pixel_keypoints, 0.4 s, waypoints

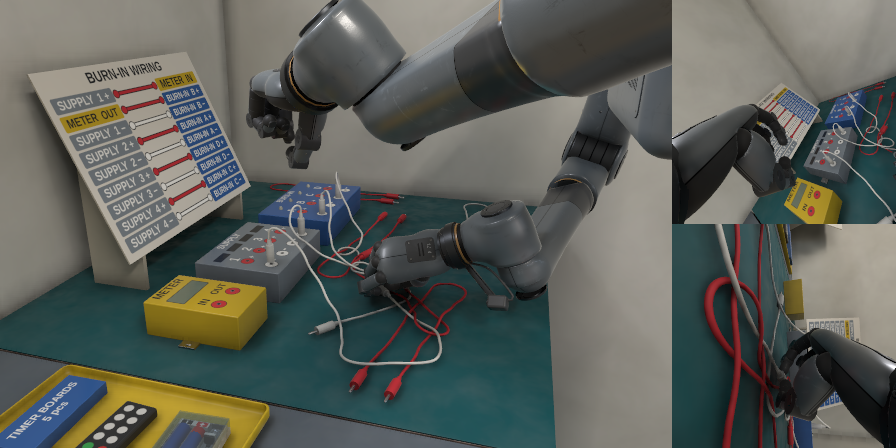R 65 99 916, -34 43 84, -94 -8 -34, 0, tips 15 33 108, 25 54 110, 6 46 63, -14 43 56. L -59 -87 701, -20 70 69, 43 69 -58, 7, tips 17 -30 108, 25 -63 109, 6 -44 75, -13 -40 66. Base. Camera 424, 0 -94 -35

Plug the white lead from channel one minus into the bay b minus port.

R576560505545603503536603505t503511495i499490494m500499501r500499500 L464255501454403499444378502t500500500i500500500m500500500r500500500 B500500500
